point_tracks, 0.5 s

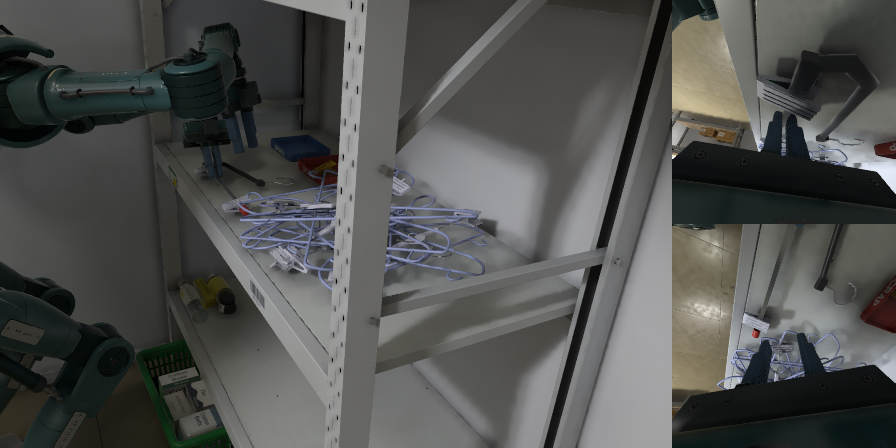R -187 -164 1210, 18 93 31, 48 -36 80, 36. L -278 -118 1349, 23 96 -16, 89 -14 42, 7. Base. Camera 507, 5 -91 -42
0: (230.7, 85.2, 1.173)
1: (236.2, 147.1, 1.187)
2: (252.7, 140.2, 1.233)
10: (204.3, 123.2, 1.369)
11: (220.2, 171.1, 1.355)
12: (208.6, 172.4, 1.343)
base: (0.000, 0.000, 0.000)

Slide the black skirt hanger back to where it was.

0: (230.7, 85.2, 1.173)
1: (236.2, 147.1, 1.188)
2: (252.7, 140.2, 1.233)
10: (205.4, 127.8, 1.374)
11: (219.6, 175.8, 1.358)
12: (211.1, 176.8, 1.350)
